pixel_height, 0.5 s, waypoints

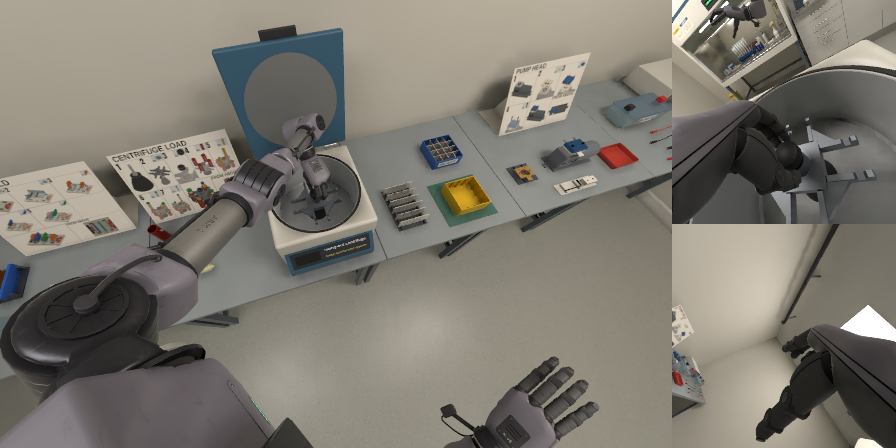R 394 537 -80, 90 24 35, 0 -83 56, 96, tips 15 -12 123, 26 105 124, 5 106 125, -16 106 122, -40 102 103. L -77 741 484, -1 100 -7, -60 5 80, 43, tips 15 -18 124, 23 -76 126, 5 -76 126, -11 -40 65, -27 -38 58. Base. Camera 930, 0 90 43, 100 0 0

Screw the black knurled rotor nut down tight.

Ri500500500r500500500 L314192189499484502501t500500500i500500500m500501499r500500500l500500501 B500500500
